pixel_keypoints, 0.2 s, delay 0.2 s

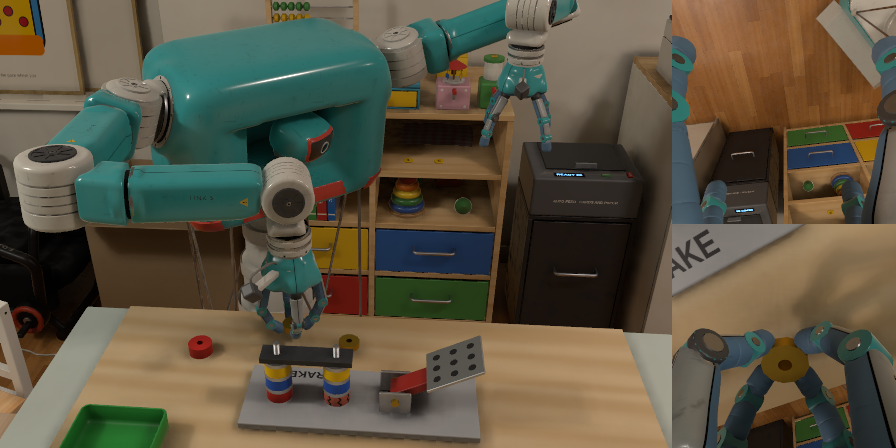R -61 142 1036, 1 87 50, -23 -48 84, 22, tips 0 -17 123, 18 0 123, 0 18 123, -17 0 123. L 319 -163 1285, 1 87 50, -86 27 -44, 126, tips 0 73 123, 73 0 123, 0 -73 123, -73 0 123. Camera 684, -2 -87 -50

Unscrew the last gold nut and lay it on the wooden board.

R454562512457675516457656506t500500499i499500500m500500501r500500501 L686262500646374500708348500
